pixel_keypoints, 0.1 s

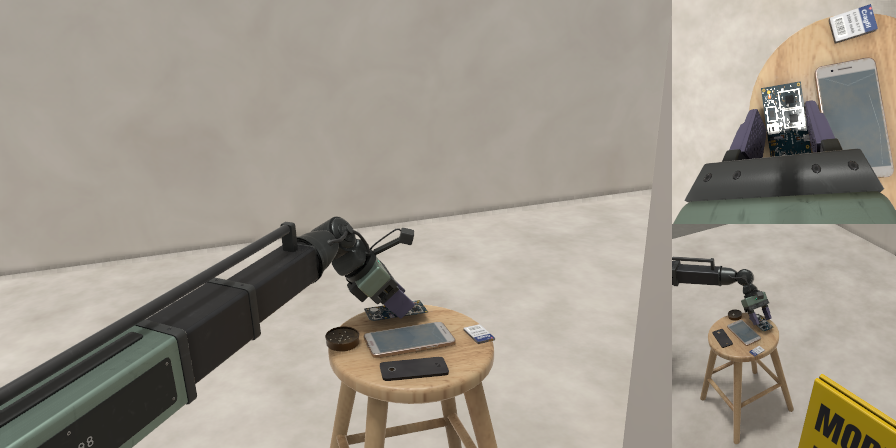R 119 144 1123, 68 64 35, 19 32 -93, 51. Camera 1009, -7 -94 -33

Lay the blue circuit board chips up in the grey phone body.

R519550498557597494566618502
